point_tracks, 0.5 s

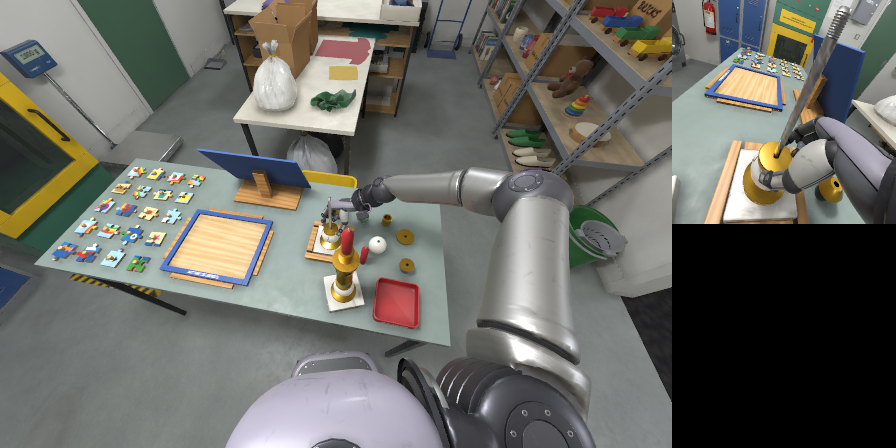R -14 11 690, -30 81 50, -80 -50 33, 26, tips 13 12 105, 13 65 105, 5 37 61, -8 34 54. Base. Head -5 57. Camera 679, 0 -55 -84
0: (343.0, 191.0, 0.630)
1: (336.4, 230.5, 0.683)
2: (324.1, 222.7, 0.697)
3: (0.013, 0.012, 0.105)
4: (0.013, 0.065, 0.105)
5: (0.005, 0.037, 0.061)
6: (-0.008, 0.034, 0.054)
base: (0.000, 0.000, 0.000)
head: (-0.091, 0.988)

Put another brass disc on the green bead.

0: (343.6, 179.3, 0.593)
1: (334.3, 220.6, 0.648)
2: (325.7, 215.3, 0.658)
3: (0.013, 0.020, 0.104)
4: (0.013, 0.053, 0.103)
5: (0.005, 0.037, 0.055)
6: (-0.008, 0.034, 0.051)
head: (-0.089, 0.985)
